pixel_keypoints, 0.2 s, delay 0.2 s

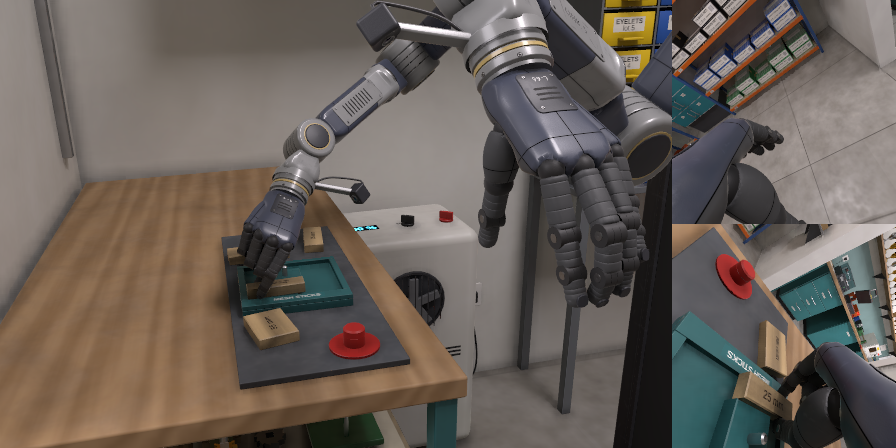R -106 92 912, -37 91 18, -1 19 -98, 9, tips 7 28 124, 16 59 125, 7 45 63, -10 43 56, -22 42 51. L 147 26 472, 4 94 33, -33 -30 90, 96, tips 15 12 123, 21 -106 124, 4 -106 125, -13 -107 122, -28 -104 102. Base. Camera 421, -4 -94 -33

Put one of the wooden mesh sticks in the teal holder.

R456486502428592507425604498t501493500i500508501m500500501r500500501l500500500 L703310500650514500744594500 B500500500
